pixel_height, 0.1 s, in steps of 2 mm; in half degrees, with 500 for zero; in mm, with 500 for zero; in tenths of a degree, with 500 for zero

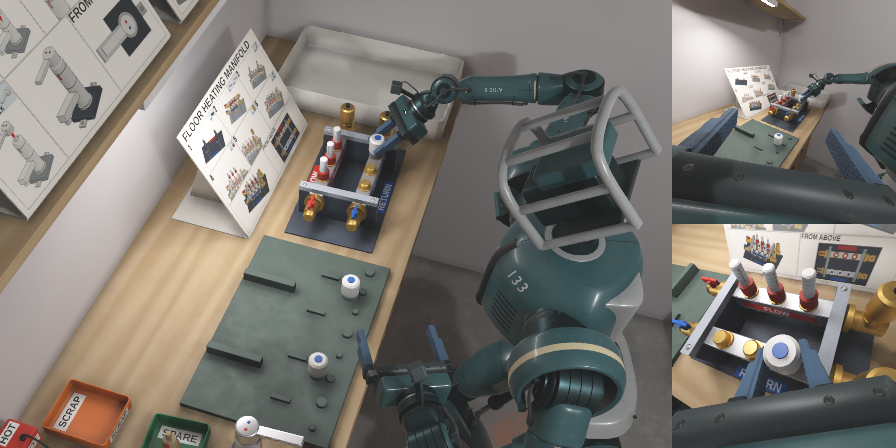R 153 1326 1469, -70 69 -18, -25 1 97, 37. L 148 1129 786, -19 7 98, 98 12 18, 110. Base. Camera 2241, 3 74 67, 100 -4 0

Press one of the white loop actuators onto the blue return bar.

R376147453500500499490 L396335557 B500500500
